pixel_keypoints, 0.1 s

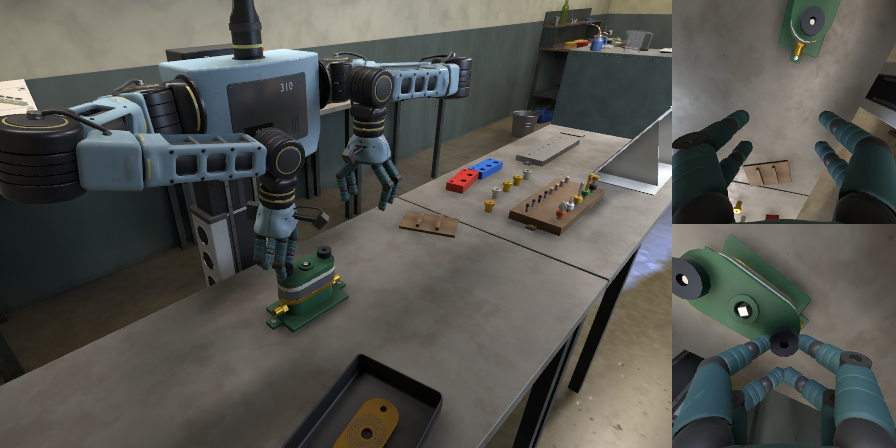R -111 77 754, -9 86 51, -19 49 -85, 21, tips 19 -18 130, 19 19 130, -19 5 127, -19 -5 126. L 65 -58 843, 2 87 49, -85 -24 46, 69, tips 18 42 131, 19 -42 131, -19 -43 131, -19 42 131. Base. Camera 554, -2 -87 -49

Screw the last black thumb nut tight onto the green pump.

R442476502448552498437560524t500521491i500466482m500480488r500519488 L531374500511450502550464498t500500500i500500500m500499500r500500500 B500500500
